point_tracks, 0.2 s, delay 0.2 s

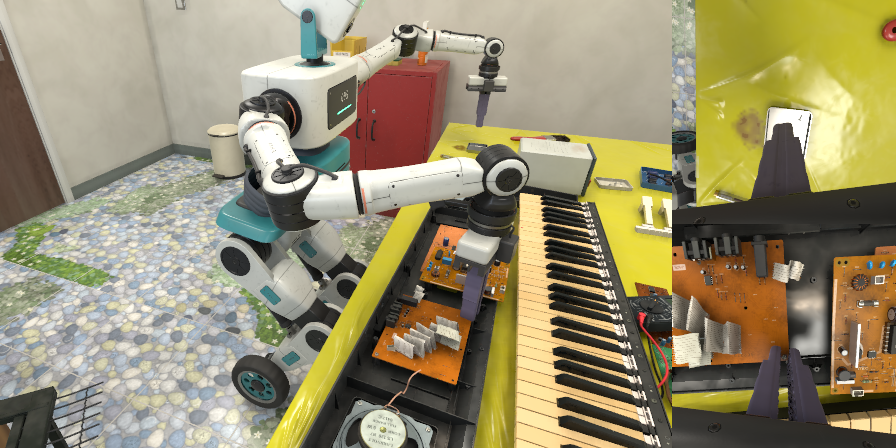R 234 148 704, 0 87 50, 59 -40 70, 9. L 530 -372 1498, 0 87 50, 99 6 -10, 0. Base. Camera 516, 0 -87 -50
0: (481.8, 250.6, 0.644)
1: (466.4, 312.8, 0.694)
2: (472.5, 303.5, 0.714)
10: (484.4, 88.8, 1.439)
11: (481.2, 122.4, 1.497)
12: (475.6, 122.2, 1.499)
base: (0.000, 0.000, 0.000)

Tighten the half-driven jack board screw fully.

0: (481.6, 251.6, 0.645)
1: (469.4, 314.6, 0.693)
2: (469.0, 303.3, 0.718)
